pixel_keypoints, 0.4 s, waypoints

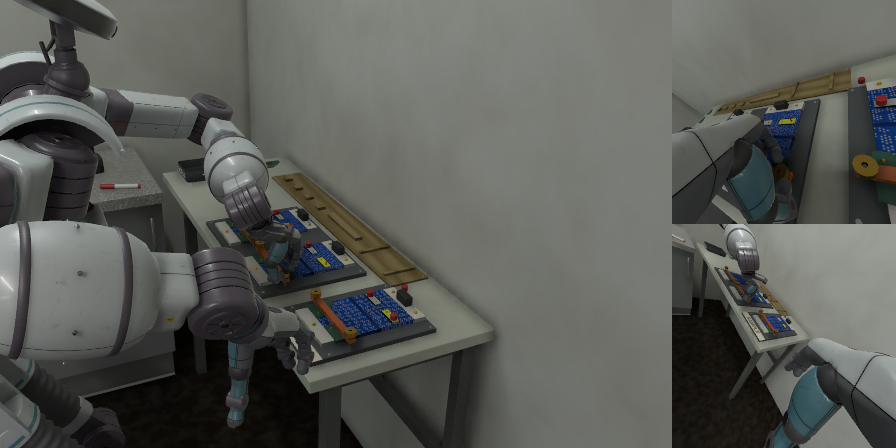R -100 235 982, -2 90 43, 51 -36 78, 119, tips 21 -14 152, 30 130 154, 6 130 155. L -123 125 1623, -1 91 42, -41 37 -83, 15, tips 24 -33 133, 26 -83 135, 9 -54 93. Base. Camera 824, 2 -91 -42

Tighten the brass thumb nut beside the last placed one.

R427634500399780500457702500t500500500i500500500m500500500 L447509499445580503449573497t500492500i501508500m500500499 B500500500
